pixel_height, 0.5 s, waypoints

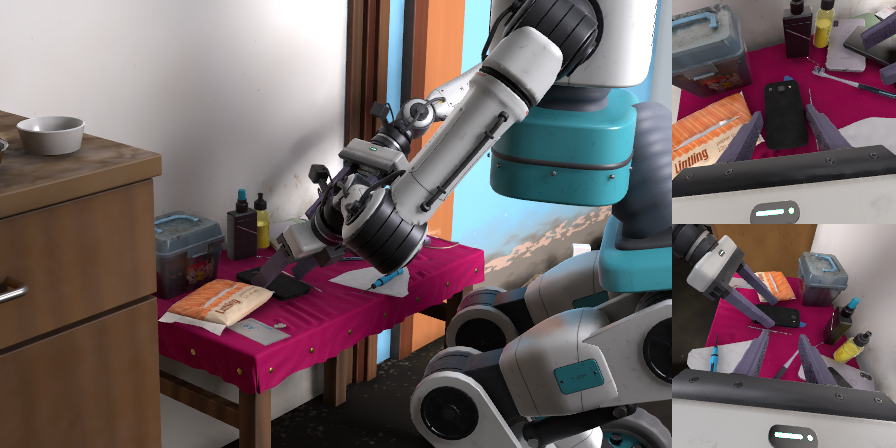R -6 618 1847, -62 57 -54, -66 0 75, 50. L -78 684 1732, -48 70 53, 74 0 67, 75. Base. Camera 706, 1 32 95, 100 -2 0

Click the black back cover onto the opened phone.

R328205108500500500500 L288253068500500499515
